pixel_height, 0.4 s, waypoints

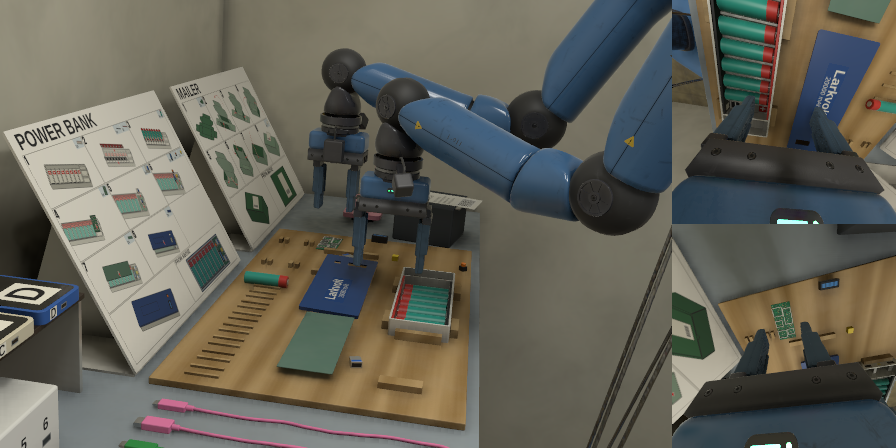R 23 352 1363, 0 100 0, 97 0 -23, 46. L 103 369 1120, 0 100 0, -98 0 17, 78. Base. Camera 435, 2 28 96, 100 -7 0

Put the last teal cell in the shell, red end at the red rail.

R334201083 L280250065 B500500500
